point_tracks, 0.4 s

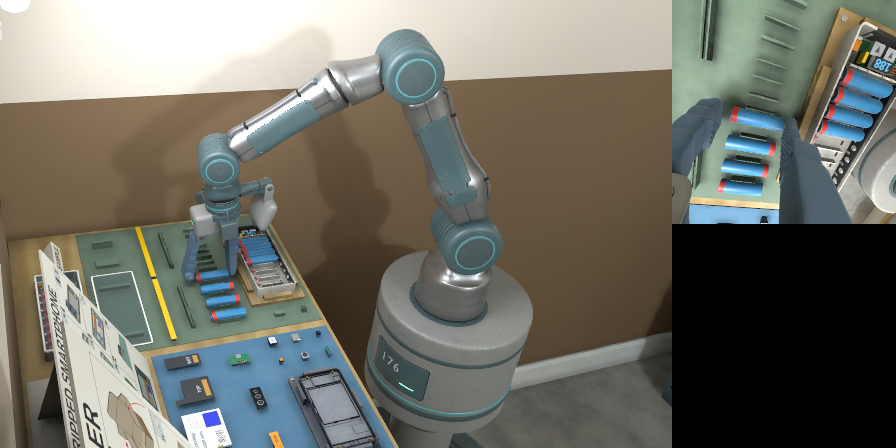R -216 84 1511, -2 80 60, 92 -21 32, 71. Base. Camera 958, 13 -82 -55
0: (222.5, 216.7, 1.439)
1: (204.4, 270.6, 1.496)
2: (248.8, 260.0, 1.525)
base: (0.000, 0.000, 0.000)

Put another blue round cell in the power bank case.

0: (222.1, 218.9, 1.442)
1: (204.2, 272.7, 1.499)
2: (248.5, 262.0, 1.528)
